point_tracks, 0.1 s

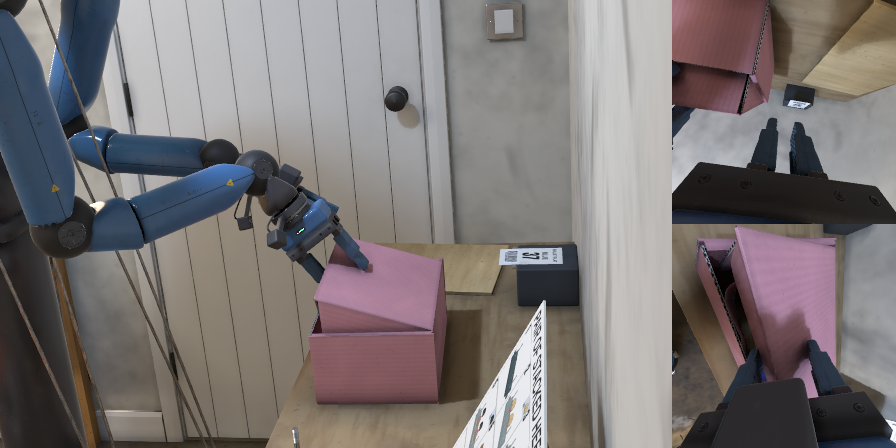R 16 82 1678, 65 74 18, 74 -58 -34, 59. L -13 -18 1838, 89 45 -2, 20 -36 91, 20. Base. Camera 801, -10 -94 -34
0: (297.3, 218.9, 1.657)
1: (327.2, 285.5, 1.691)
2: (362.8, 258.7, 1.665)
10: (268.8, 183.8, 1.841)
11: (329.8, 209.6, 1.857)
12: (325.3, 217.2, 1.820)
base: (0.000, 0.000, 0.000)

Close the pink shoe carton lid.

0: (304.7, 212.1, 1.651)
1: (323.4, 282.0, 1.690)
2: (364.2, 260.3, 1.665)
10: (269.2, 184.0, 1.841)
11: (330.2, 209.8, 1.857)
12: (325.7, 217.3, 1.820)
